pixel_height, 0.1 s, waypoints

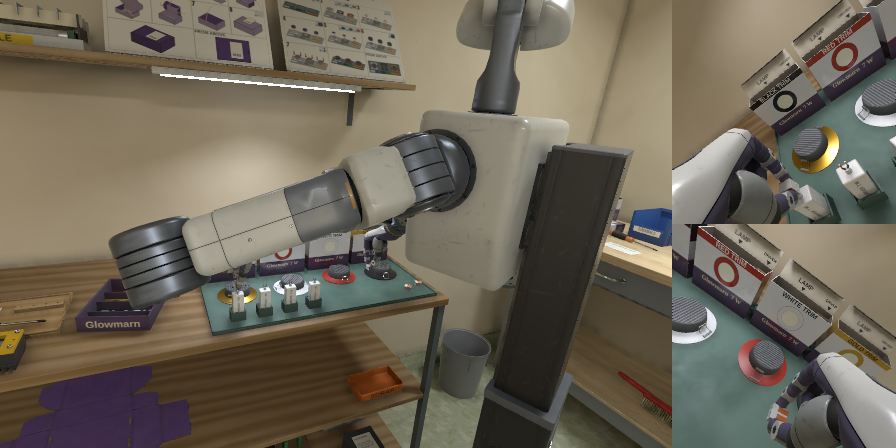R 138 462 1065, -8 100 -3, -45 -1 89, 4, tips 15 33 124, 16 60 126, 7 45 63, -10 43 56, -22 42 51. L -213 453 873, -8 99 14, 48 16 -86, 0, tips 15 -39 123, 16 -58 125, 7 -45 63, -10 -43 57, -22 -41 51. Camera 564, 2 31 95, 100 -7 0

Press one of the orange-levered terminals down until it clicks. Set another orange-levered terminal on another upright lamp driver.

R369263101500501500496t501515495i502486495m500499500r500499500l501499500 L237288095498498498500t505465481i508538478m500500499r500500499l500500500
